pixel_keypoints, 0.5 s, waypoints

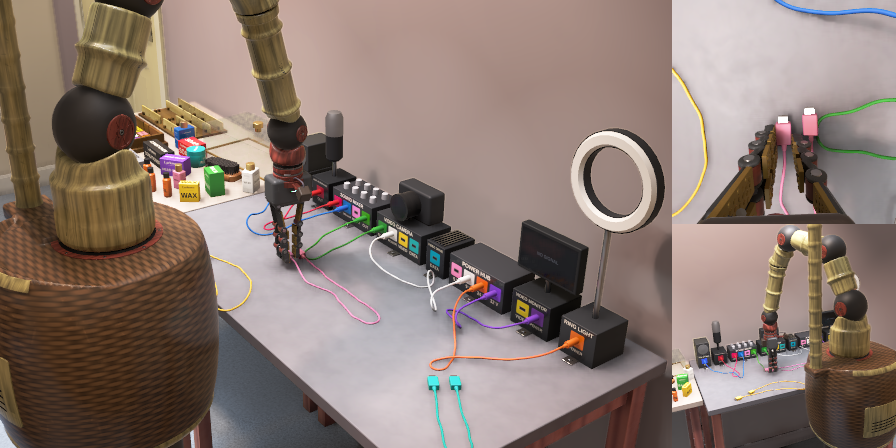R -102 57 1899, -1 90 43, 87 -20 44, 17. Base. Camera 1697, 0 -90 -43

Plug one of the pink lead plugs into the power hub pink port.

R469437460464516464474514457 B500500500
